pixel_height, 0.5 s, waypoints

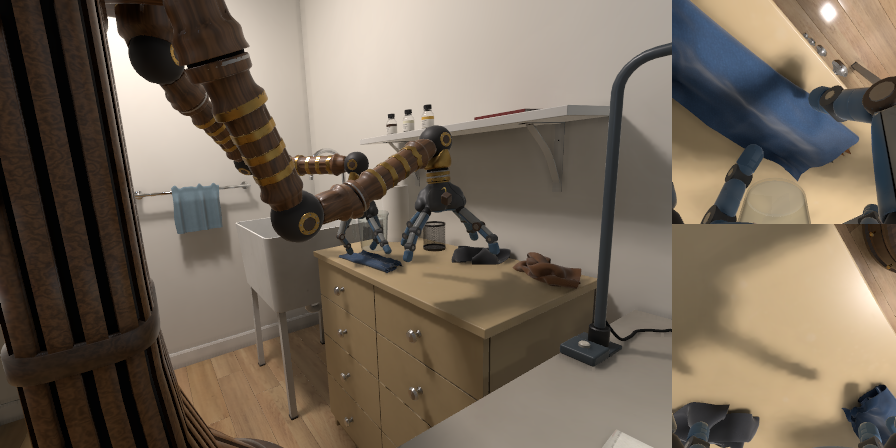R 267 250 860, 5 100 -7, -59 9 80, 195, tips 0 -136 159, 138 0 162, 0 138 161, -138 0 162. L 67 295 1128, 0 100 -1, -87 0 -49, 70, tips 0 45 179, 146 0 158, 0 -45 179, -146 0 158. Base. Camera 494, -1 18 98, 100 7 0

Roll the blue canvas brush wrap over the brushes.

R443250244500501500500t500500500i501500499m500500500r500500500 L361255168t500500500i501500500m500500500r500500500 B500500500
